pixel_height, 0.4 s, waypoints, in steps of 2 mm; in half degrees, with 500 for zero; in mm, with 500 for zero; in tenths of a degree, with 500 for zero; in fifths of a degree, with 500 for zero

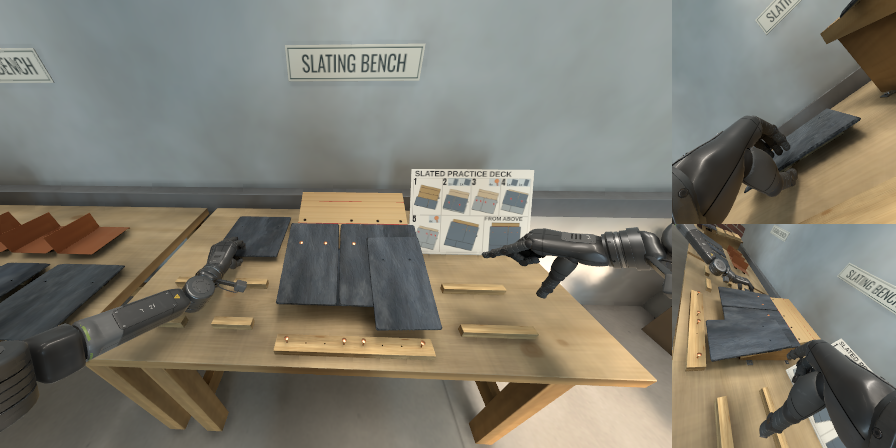R 371 350 331, -23 95 21, -70 -31 64, 72, tips 15 -12 123, 15 106 124, 6 44 75, -10 40 66, -22 38 60. L -331 517 580, 3 68 73, -3 73 -68, 29, tips 15 -25 124, 21 -69 125, 4 -69 125, -12 -70 121, -28 -71 109. Base. Head 3 28. Camera 1330, 0 56 83, 100 1 0

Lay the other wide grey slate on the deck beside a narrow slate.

R514272490501500500499t500500500i500500500m500500499r500500500l500500500 L243248405500500500499t500500500i500501500m500500500r500501500l500500500 B500501500
